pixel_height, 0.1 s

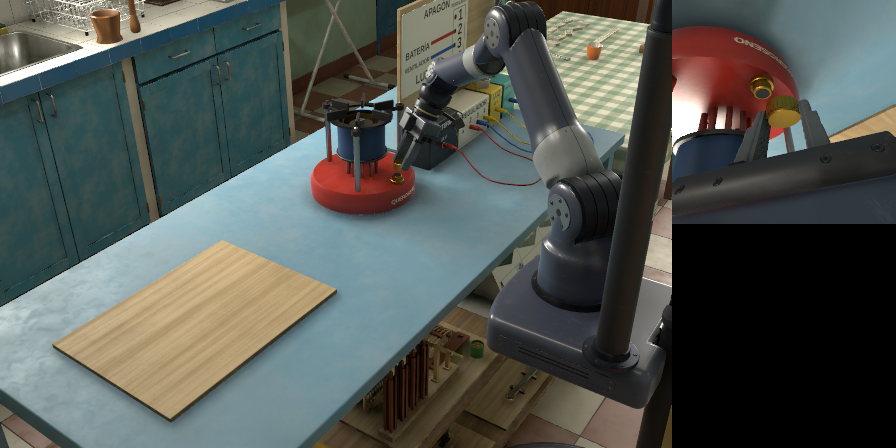R 125 846 1694, -44 88 -16, 33 -1 -94, 35. Base. Camera 970, -2 51 86, 100 4 0

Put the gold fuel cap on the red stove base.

R398163107500486500466 B500500500
